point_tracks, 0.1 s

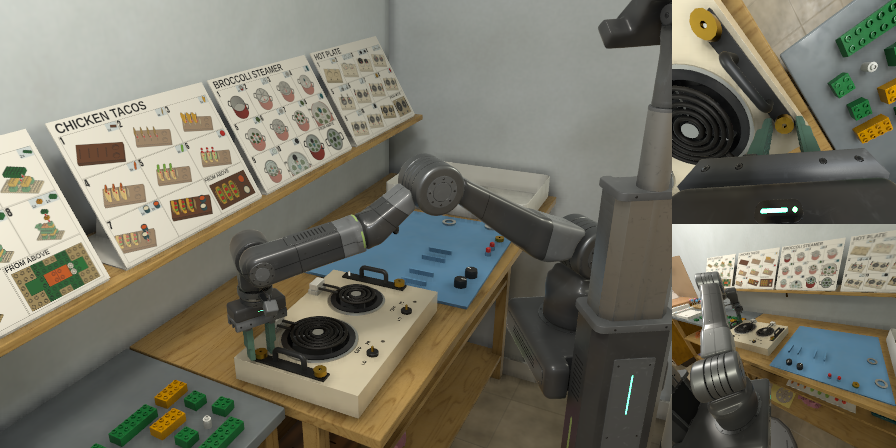R -155 260 1309, 4 92 39, -85 24 -47, 33. Base. Camera 830, -3 -92 -39
0: (255.0, 298.3, 1.262)
1: (271.6, 344.7, 1.321)
2: (248.3, 353.2, 1.296)
base: (0.000, 0.000, 0.000)

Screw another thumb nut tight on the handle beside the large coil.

0: (254.9, 298.5, 1.260)
1: (267.5, 342.6, 1.329)
2: (252.2, 355.9, 1.287)
